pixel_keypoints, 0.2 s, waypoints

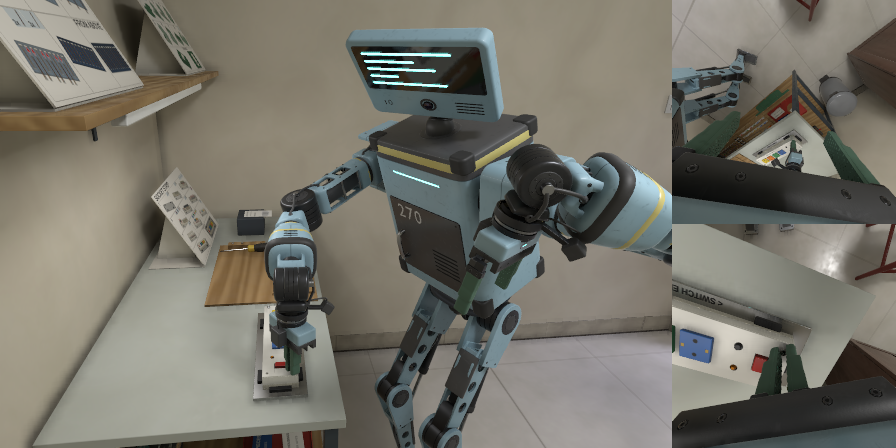R -97 318 1011, -2 94 35, 64 28 -71, 8. L 236 108 723, -18 84 51, -74 23 -63, 110. Base. Camera 715, 2 -94 -35

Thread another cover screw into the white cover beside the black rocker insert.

R455643502457708500455717502 L673507500623621499665581500 B500500500
